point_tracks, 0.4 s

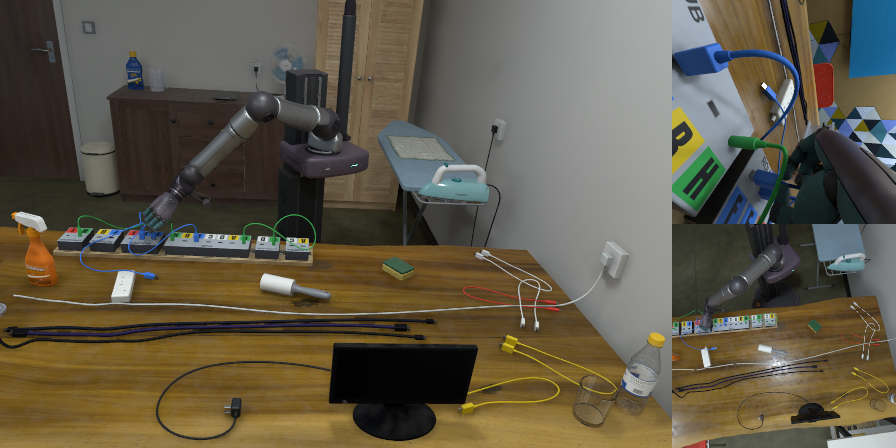R -627 20 1713, -72 63 28, 4 44 -90, 0, tips 18 34 106, 19 55 108, 6 43 73, -10 40 65, -21 39 59. Base. Camera 1647, 7 -90 -43
0: (171.1, 205.9, 1.680)
1: (149.4, 227.6, 1.722)
2: (147.7, 230.3, 1.704)
3: (0.018, 0.034, 0.106)
4: (0.019, 0.055, 0.108)
5: (0.006, 0.043, 0.073)
6: (-0.010, 0.040, 0.065)
7: (-0.021, 0.039, 0.059)
base: (0.000, 0.000, 0.000)

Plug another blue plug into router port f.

0: (171.9, 207.3, 1.684)
1: (150.3, 228.8, 1.726)
2: (148.6, 231.5, 1.708)
3: (0.019, 0.046, 0.100)
4: (0.021, 0.043, 0.101)
5: (0.006, 0.043, 0.068)
6: (-0.010, 0.040, 0.061)
7: (-0.020, 0.040, 0.055)
